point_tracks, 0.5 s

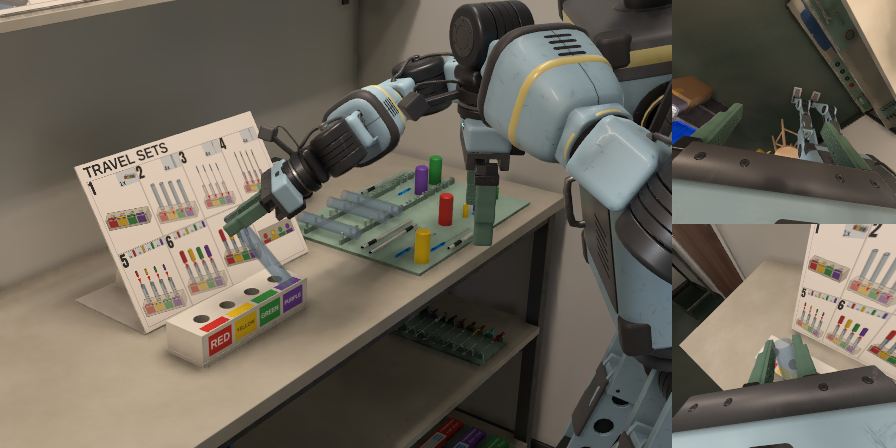R -164 -1 1513, -81 56 17, -8 -39 92, 24. L 165 -12 1102, -1 92 40, 6 -39 92, 110. Base. Camera 807, 1 -92 -40
0: (292.4, 179.6, 1.492)
1: (231.6, 228.0, 1.493)
2: (232.3, 217.2, 1.533)
10: (485.0, 112.8, 1.054)
11: (473.7, 192.2, 1.161)
12: (482.2, 235.6, 1.042)
base: (0.000, 0.000, 0.000)

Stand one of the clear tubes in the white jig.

0: (276.4, 211.7, 1.471)
1: (198.3, 225.5, 1.448)
2: (199.6, 215.5, 1.485)
10: (485.0, 112.8, 1.054)
11: (473.7, 192.2, 1.161)
12: (482.2, 235.5, 1.042)
